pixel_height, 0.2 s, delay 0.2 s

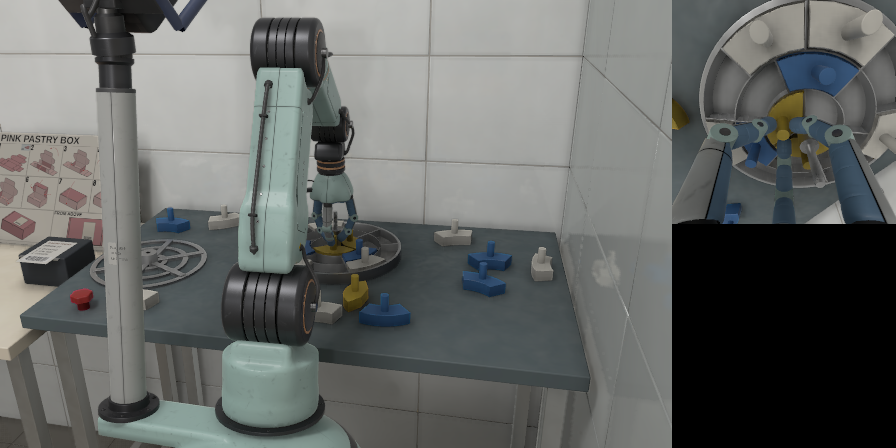R -19 539 1265, 0 100 0, 22 0 98, 18, tips 0 -19 146, 14 8 146, -15 9 146. Base. Camera 600, -1 37 93, 100 2 0

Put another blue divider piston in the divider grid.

R344210125500490500512t500494500i507504500m494504500
